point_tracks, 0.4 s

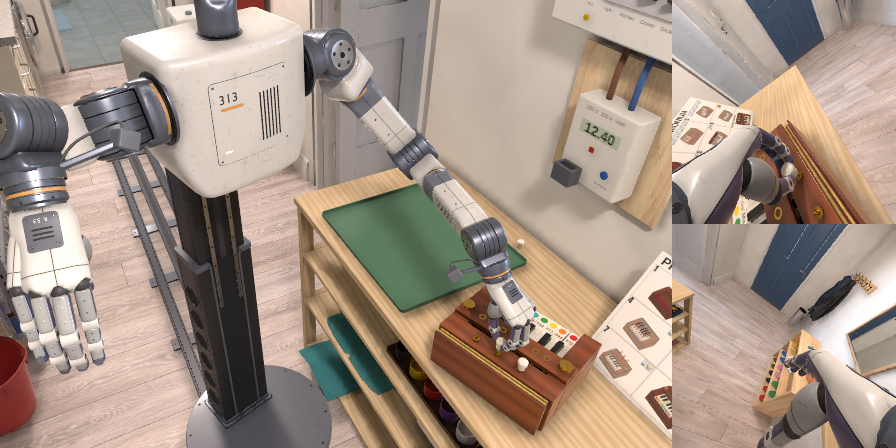R -283 108 639, 0 79 61, 37 57 -73, 96, tips 15 -12 123, 21 106 124, 4 106 125, -13 107 122, -28 104 102. L 343 240 1157, -1 79 61, -60 -49 63, 12, tips 15 -33 124, 24 -61 125, 7 -60 125, -10 -42 56, -22 -42 51. Base. Camera 1056, 0 -79 -61
0: (56.1, 235.8, 0.566)
1: (85.5, 284.0, 0.682)
2: (90.3, 354.8, 0.597)
3: (0.015, -0.012, 0.123)
4: (0.021, 0.106, 0.124)
5: (0.004, 0.106, 0.125)
6: (-0.013, 0.107, 0.122)
7: (-0.028, 0.104, 0.102)
10: (512.4, 297.8, 1.084)
11: (494.8, 334.1, 1.167)
12: (507.0, 343.7, 1.147)
13: (0.015, -0.033, 0.124)
14: (0.024, -0.061, 0.125)
15: (0.007, -0.060, 0.125)
16: (-0.010, -0.042, 0.056)
17: (-0.022, -0.042, 0.051)
base: (0.000, 0.000, 0.000)

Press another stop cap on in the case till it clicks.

0: (56.1, 235.7, 0.566)
1: (85.5, 283.9, 0.682)
2: (90.3, 354.7, 0.597)
10: (511.3, 300.7, 1.089)
11: (496.0, 338.4, 1.169)
12: (503.6, 344.4, 1.157)
13: (0.019, -0.051, 0.118)
14: (0.022, -0.049, 0.121)
15: (0.006, -0.053, 0.122)
16: (-0.010, -0.043, 0.055)
